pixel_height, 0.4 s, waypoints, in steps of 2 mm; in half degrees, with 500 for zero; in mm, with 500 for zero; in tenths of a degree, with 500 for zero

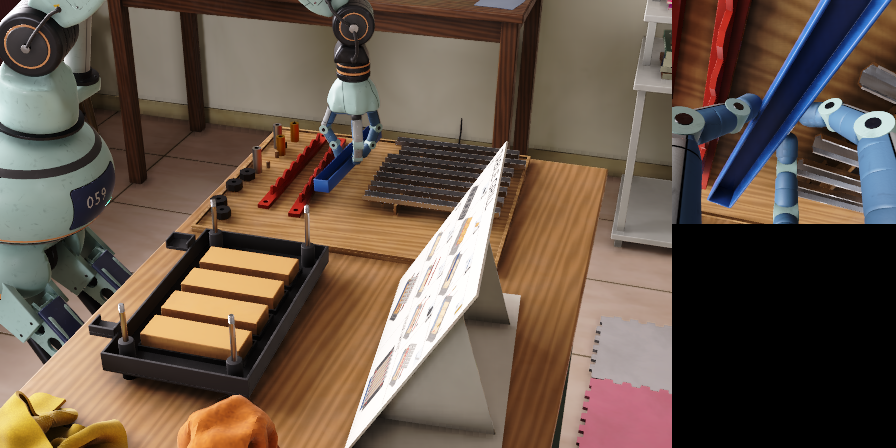R 28 750 1622, 0 100 -1, 92 -1 -39, 28, tips 0 -27 147, 15 12 144, -15 12 144. Base. Camera 1585, 0 48 87, 100 1 0

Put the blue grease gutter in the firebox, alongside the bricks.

R327147438501498501483t500514495i492493496m508492495 B500500500
